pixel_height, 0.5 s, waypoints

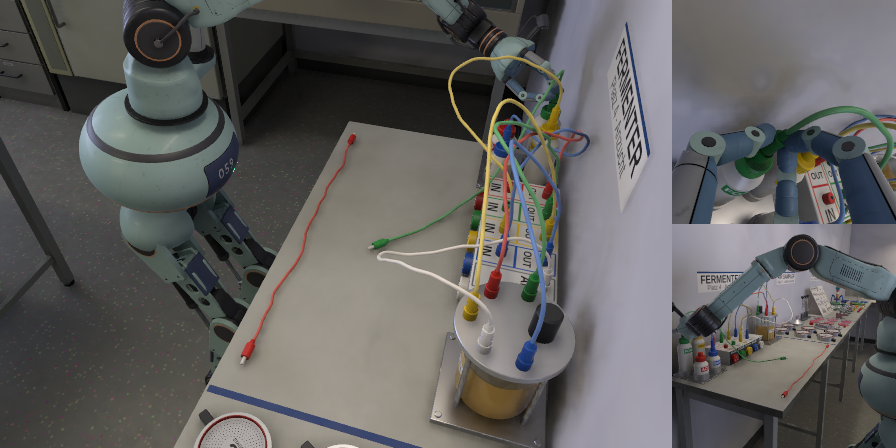R 436 562 974, 65 30 -70, -70 -14 -70, 5, tips 0 -17 145, 6 5 141, -4 6 143. Base. Camera 756, -1 69 72, 100 1 0

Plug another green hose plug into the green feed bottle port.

R552091193500500500495t500500499i507502502m493501501 B500500500
